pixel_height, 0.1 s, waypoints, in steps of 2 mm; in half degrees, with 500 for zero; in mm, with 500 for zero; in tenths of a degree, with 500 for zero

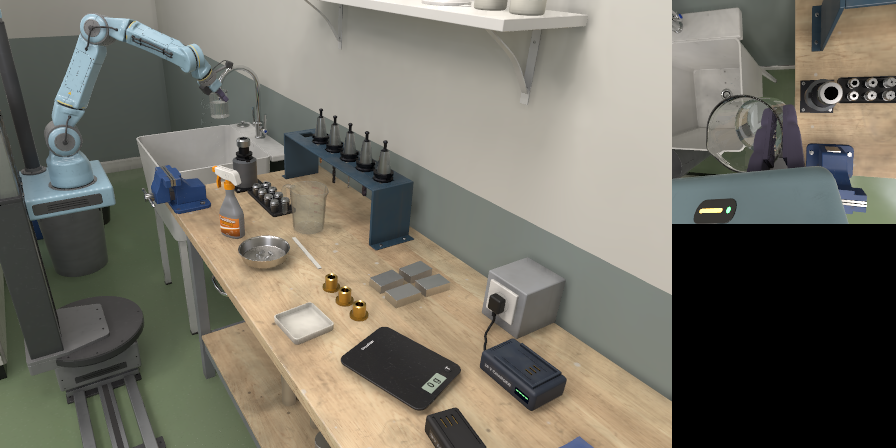R -402 489 1942, 47 80 38, 64 -1 -77, 9. Base. Camera 1693, 1 46 89, 100 -2 0

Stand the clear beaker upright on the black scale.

R223097602500499500491 B500432500
